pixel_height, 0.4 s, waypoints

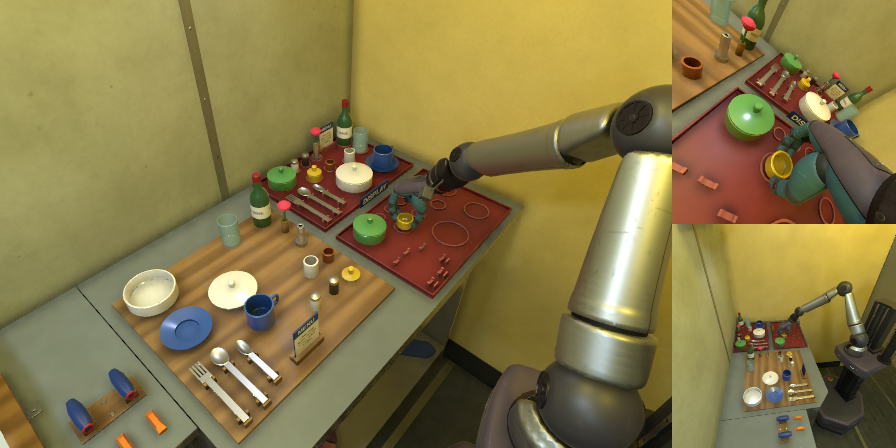R 173 674 773, 0 100 0, -74 0 68, 34, tips 15 22 124, 24 71 126, 6 70 125, -10 43 56, -22 42 51. Base. Camera 707, 0 67 74, 100 -1 0

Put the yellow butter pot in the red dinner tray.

R404218031499500501485t501509499i500496499m500496498r500500500l501499500
